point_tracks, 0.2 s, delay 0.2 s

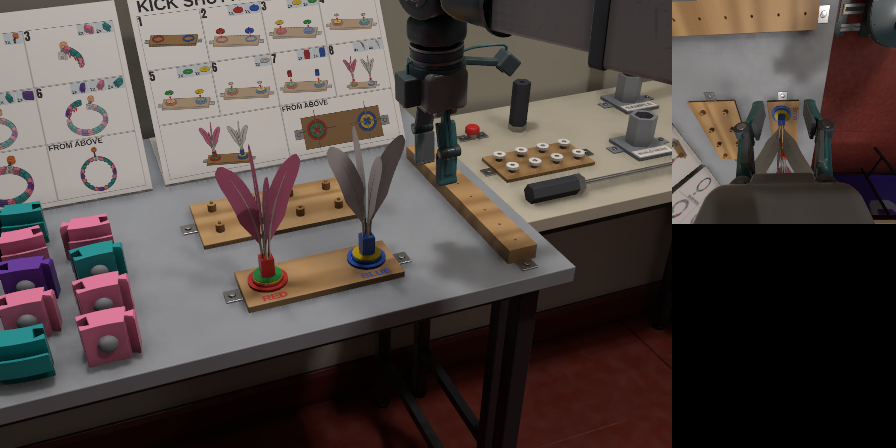R 125 -76 954, 6 84 54, 33 50 -80, 50. Base. Camera 585, -3 -85 -53
0: (435.1, 73.1, 0.889)
1: (422.3, 151.1, 0.982)
2: (446.5, 175.0, 0.926)
base: (0.000, 0.000, 0.000)

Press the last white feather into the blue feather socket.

0: (476.5, -6.3, 0.807)
1: (458.7, 86.9, 0.900)
2: (487.8, 108.8, 0.844)
